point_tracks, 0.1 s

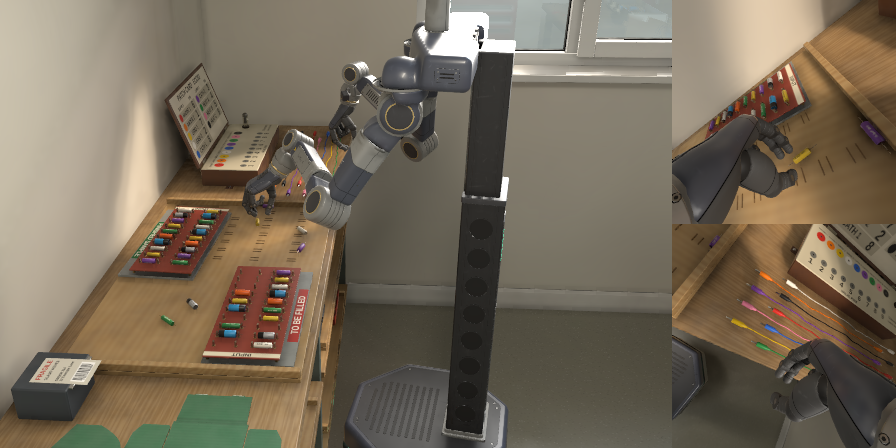R 45 -259 2388, 42 85 31, -87 29 39, 20, tips 15 30 124, 24 64 125, 6 64 125, -10 40 66, -21 39 59. L -216 -38 2114, 1 90 44, 100 -3 3, 21, tips 15 -29 125, 23 -65 126, 6 -65 126, -10 -40 66, -21 -39 59. Base. Camera 965, -1 -90 -44
0: (333.1, 110.6, 2.351)
1: (354.0, 141.7, 2.380)
2: (343.3, 145.7, 2.396)
3: (0.015, 0.030, 0.124)
4: (0.024, 0.064, 0.125)
5: (0.006, 0.064, 0.125)
6: (-0.010, 0.040, 0.066)
7: (-0.021, 0.039, 0.059)
10: (257.8, 171.4, 2.061)
11: (267.3, 209.7, 2.114)
12: (253.0, 210.1, 2.113)
13: (0.015, -0.029, 0.125)
14: (0.023, -0.065, 0.126)
15: (0.006, -0.065, 0.126)
16: (-0.010, -0.040, 0.066)
17: (-0.021, -0.039, 0.059)
base: (0.000, 0.000, 0.000)

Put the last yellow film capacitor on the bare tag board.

0: (333.2, 110.6, 2.351)
1: (354.1, 141.7, 2.380)
2: (343.4, 145.7, 2.396)
3: (0.015, 0.029, 0.124)
4: (0.024, 0.065, 0.125)
5: (0.006, 0.065, 0.126)
10: (258.0, 171.9, 2.073)
11: (267.4, 209.6, 2.129)
12: (253.1, 210.3, 2.125)
13: (0.015, -0.028, 0.125)
15: (0.006, -0.065, 0.125)
